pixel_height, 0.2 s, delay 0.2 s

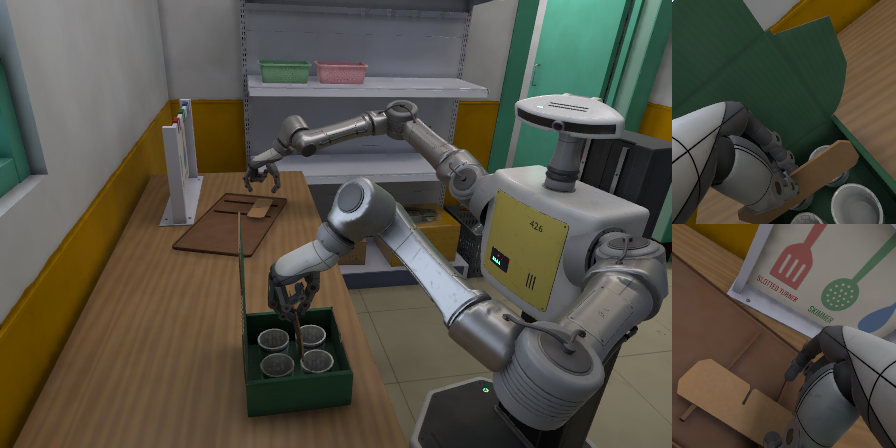R -226 552 1419, -1 100 -1, -100 -1 8, 40, tips 13 12 129, 16 90 130, 7 47 80, -11 43 71. L -54 482 657, 0 100 -1, 98 0 19, 0, tips 17 -42 134, 25 -56 135, 7 -56 135, -11 -47 60. Base. Camera 619, 2 43 90, 100 -4 0

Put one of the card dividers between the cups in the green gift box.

R261189065501502498499t500500500i500499500m500500500r500500500 L294310137t497488496i499506498m499505498r500500500 B500500500
